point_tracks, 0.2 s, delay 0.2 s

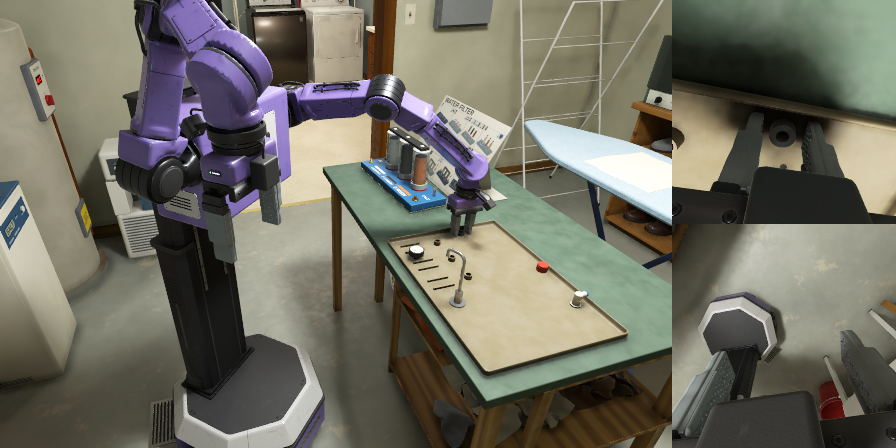R -117 11 604, 1 86 52, -45 46 -77, 94. L 382 20 1354, 1 86 51, 95 -16 26, 36. Base. Camera 736, -1 -86 -51
0: (238.4, 148.0, 0.542)
1: (272.1, 212.6, 0.647)
2: (222.0, 252.8, 0.560)
10: (465.8, 194.7, 1.292)
11: (468.1, 228.2, 1.361)
12: (452.0, 231.3, 1.346)
base: (0.000, 0.000, 0.000)

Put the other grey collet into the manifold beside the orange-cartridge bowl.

0: (238.2, 147.8, 0.542)
1: (272.0, 212.3, 0.647)
2: (221.9, 252.6, 0.560)
10: (465.7, 193.0, 1.290)
11: (463.0, 227.6, 1.354)
12: (457.2, 228.7, 1.349)
